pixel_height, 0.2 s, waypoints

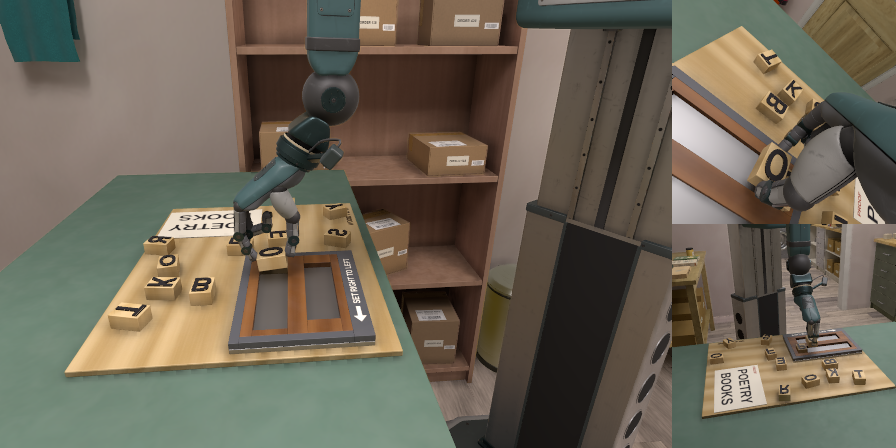R -97 292 582, 10 99 -3, -99 10 -5, 24, tips 15 18 124, 15 71 125, 6 44 67. Base. Camera 359, 0 39 92, 100 0 0

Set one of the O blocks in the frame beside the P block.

R269259050499500501486t500506499i500495499m500500501 B501500500
